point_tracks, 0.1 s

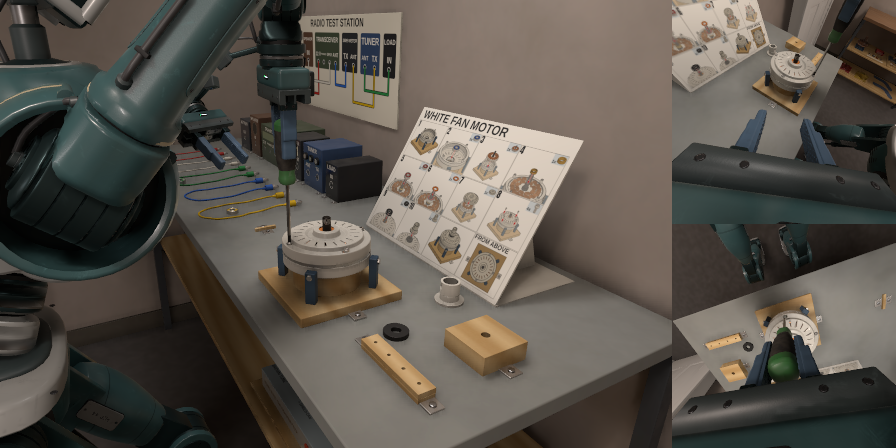R -79 -116 777, 0 93 37, -40 -34 85, 29. L -207 -127 999, 65 70 -29, -62 28 -73, 48. Base. Camera 436, 0 -93 -36
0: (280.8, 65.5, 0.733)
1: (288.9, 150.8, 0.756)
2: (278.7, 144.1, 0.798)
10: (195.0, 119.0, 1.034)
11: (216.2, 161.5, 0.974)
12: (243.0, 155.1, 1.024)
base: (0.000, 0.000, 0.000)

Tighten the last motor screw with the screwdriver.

0: (279.2, 66.8, 0.735)
1: (281.6, 150.1, 0.768)
2: (284.3, 147.1, 0.788)
10: (195.1, 118.9, 1.034)
11: (216.2, 161.4, 0.974)
12: (243.1, 155.1, 1.024)
